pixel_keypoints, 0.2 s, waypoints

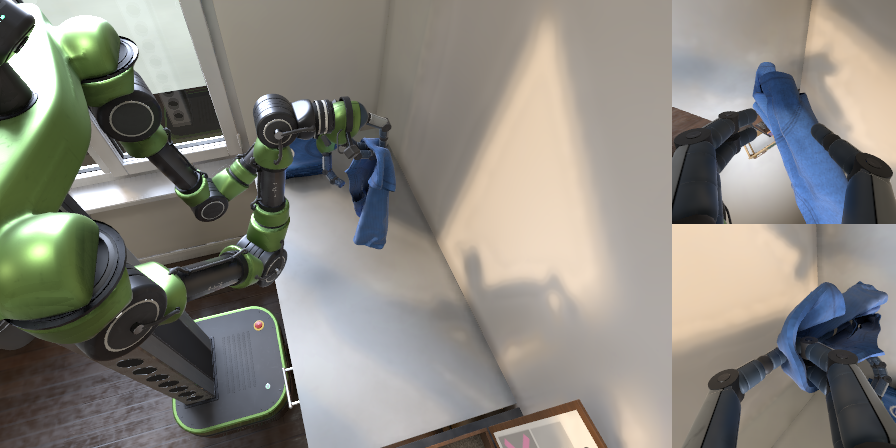R 94 -164 775, 68 24 69, -69 51 51, 0, tips 0 -5 141, 12 6 144, -12 7 144. L 42 -137 1054, 49 86 13, 81 -40 -43, 59, tips 0 39 145, 12 -37 146, -12 -37 147. Base. Camera 1925, 1 -56 -83

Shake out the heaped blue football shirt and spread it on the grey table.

R505344500t500513493i500490496m500488495 L491365500524410498499431502t500503500i500497500m500497500 B500500500
